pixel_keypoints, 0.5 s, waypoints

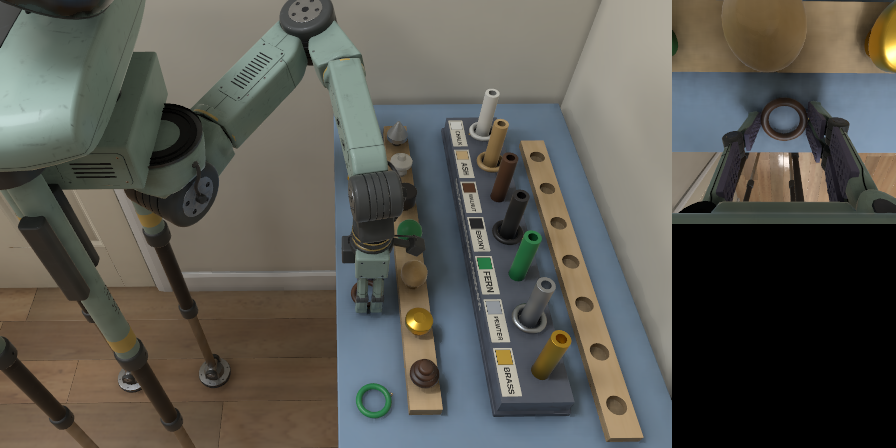R 56 114 1035, 0 63 78, 2 78 -63, 54. Base. Camera 901, 0 -62 -78

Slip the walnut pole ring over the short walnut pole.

R553459422546508428549555431 B500500500
